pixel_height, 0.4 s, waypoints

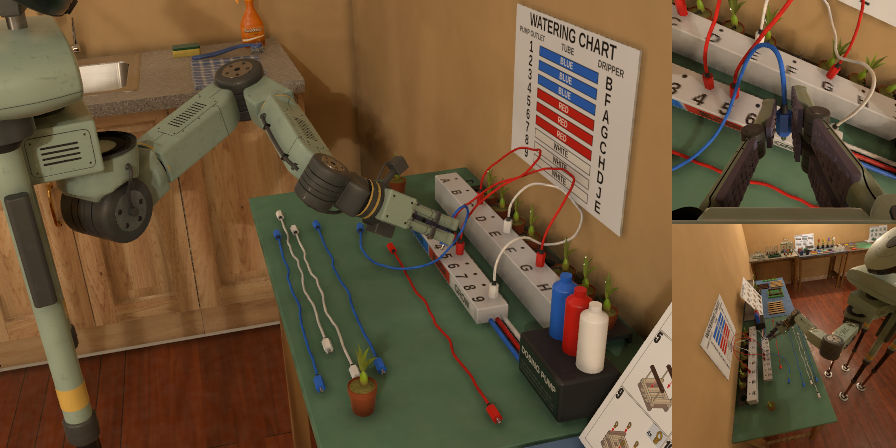R 145 592 1175, 80 53 29, 47 -25 -85, 13. Base. Camera 720, -3 44 90, 100 6 0

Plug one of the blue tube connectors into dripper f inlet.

R441228123521516479487
